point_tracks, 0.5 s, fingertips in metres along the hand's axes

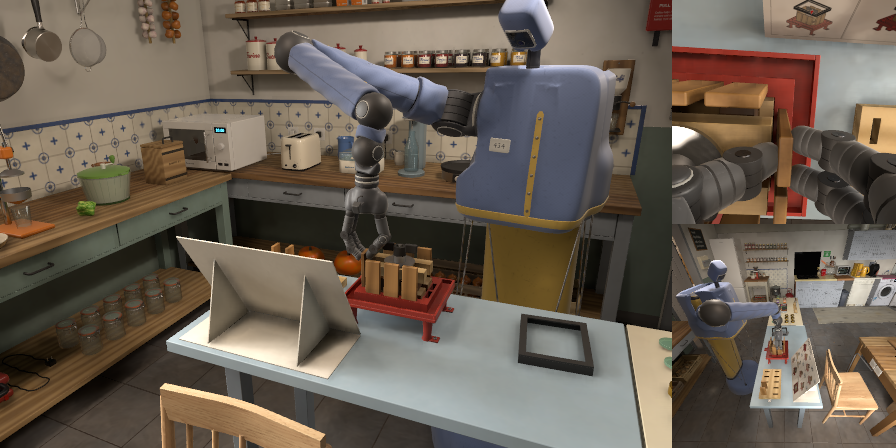R 77 70 1295, 0 94 34, -90 -14 40, 3, tips 0 -13 176, 15 13 178, -15 13 177. Base. Camera 1520, -3 -94 -33
0: (365.4, 206.2, 1.255)
1: (368.7, 250.8, 1.291)
2: (360.3, 249.3, 1.300)
3 thumb: (0.000, -0.013, 0.176)
4 index: (0.015, 0.013, 0.178)
5 middle: (-0.015, 0.013, 0.177)
base: (0.000, 0.000, 0.000)

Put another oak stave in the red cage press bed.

0: (365.6, 208.2, 1.257)
1: (368.3, 252.6, 1.293)
2: (361.2, 251.3, 1.301)
3 thumb: (0.000, 0.002, 0.169)
4 index: (0.015, 0.001, 0.173)
5 middle: (-0.015, 0.002, 0.172)
